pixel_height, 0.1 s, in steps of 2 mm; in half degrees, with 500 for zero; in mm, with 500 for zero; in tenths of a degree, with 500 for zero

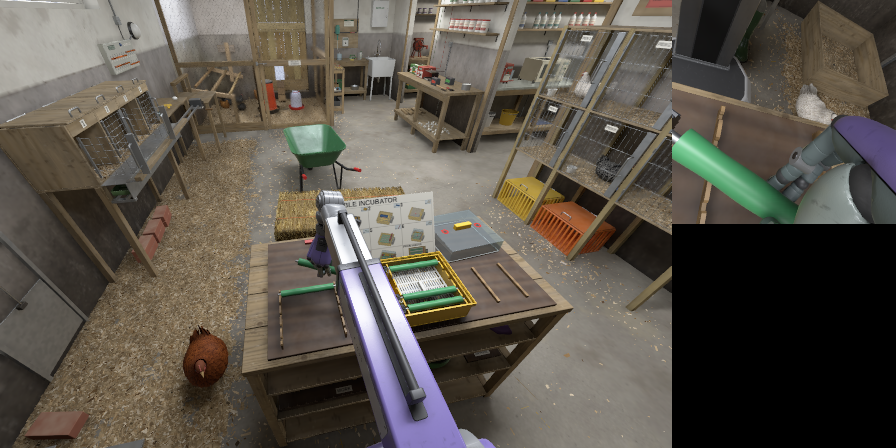R -26 657 598, 6 96 26, -31 26 -91, 19, tips 15 30 121, 24 63 123, 6 64 122, -8 29 65, -17 31 57. Base. Camera 1696, 0 62 79, 100 0 0

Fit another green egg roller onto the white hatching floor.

R333266522498519501485t502518493i498491498m500492497r500501498l501500501 B500500500
